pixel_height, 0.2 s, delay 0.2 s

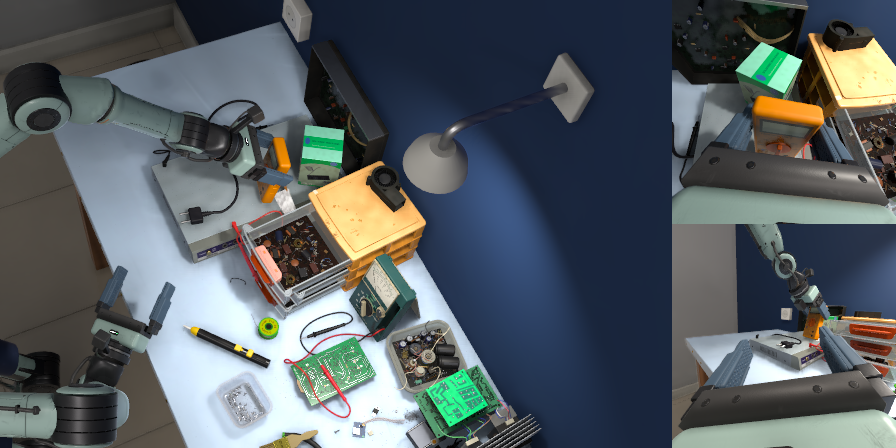R -171 1553 750, 33 -26 91, 89 -24 -39, 94. L 70 1513 1010, 77 61 19, 24 0 -97, 76. Camera 1654, 10 86 50, 99 -12 0

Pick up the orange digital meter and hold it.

R143281101 L280152169500500500490
